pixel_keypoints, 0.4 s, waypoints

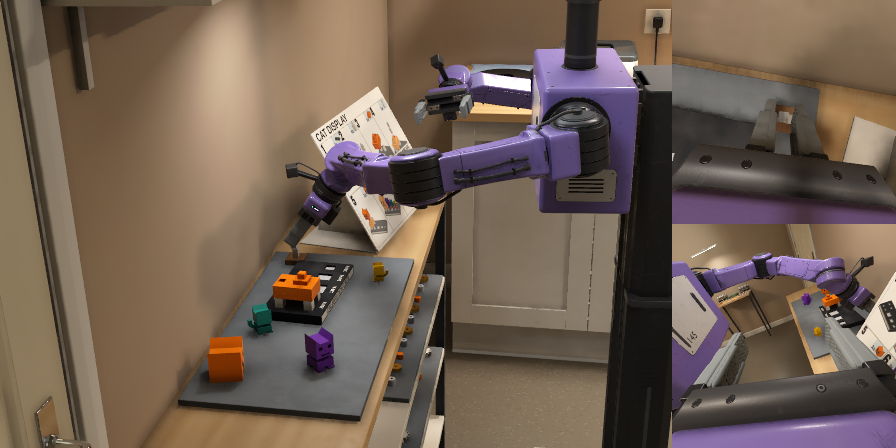R 235 -248 2199, -28 44 -85, -93 10 35, 94. L -90 28 2086, -54 72 43, 22 -38 90, 21. Base. Camera 893, -4 -92 -38

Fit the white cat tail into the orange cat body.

R612308500 L487459501460513502454525500 B500500500
